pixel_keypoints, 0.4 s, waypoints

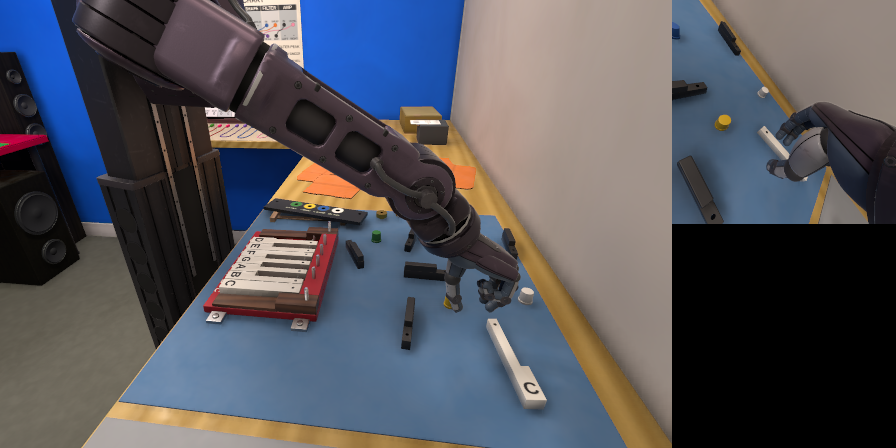R 175 99 458, 2 88 47, 99 -9 13, 28, tips 12 19 104, 20 59 105, 5 59 105, -8 34 55, -18 32 50. Base. Camera 374, -2 -89 -46

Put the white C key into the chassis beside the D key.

R692520490653643498690644479t500500500i500500500m500500500r500500500l500500500 B500500500
